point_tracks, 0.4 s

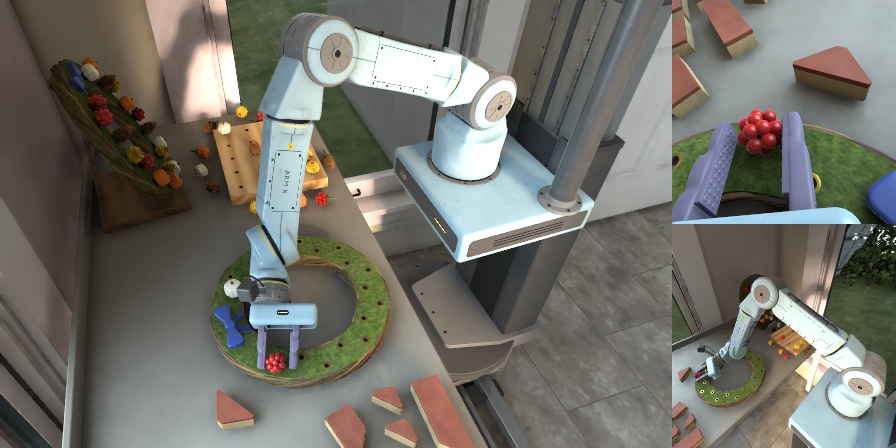R -108 211 763, 0 91 -42, -100 0 0, 37. Base. Camera 724, 0 -72 -69
0: (269.4, 285.0, 0.813)
1: (283.2, 359.5, 0.763)
2: (246.6, 359.4, 0.763)
base: (0.000, 0.000, 0.000)

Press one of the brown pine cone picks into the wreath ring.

0: (267.7, 276.5, 0.803)
1: (281.6, 351.4, 0.752)
2: (244.5, 351.3, 0.752)
